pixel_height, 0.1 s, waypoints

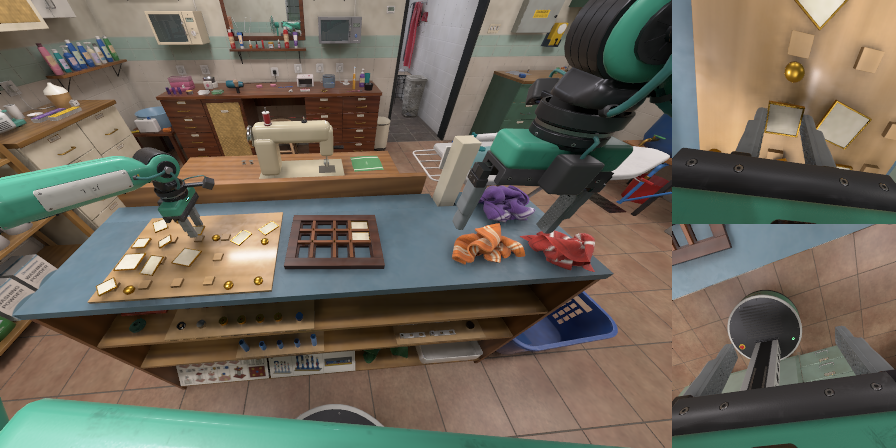R 239 216 233, 0 100 0, 100 0 -6, 110. L -423 474 480, 1 100 0, 10 0 -100, 38. Base. Camera 531, 0 69 72, 100 0 0

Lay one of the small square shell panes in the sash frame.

R503220315500500500500 L225221070500500500496 B500500500
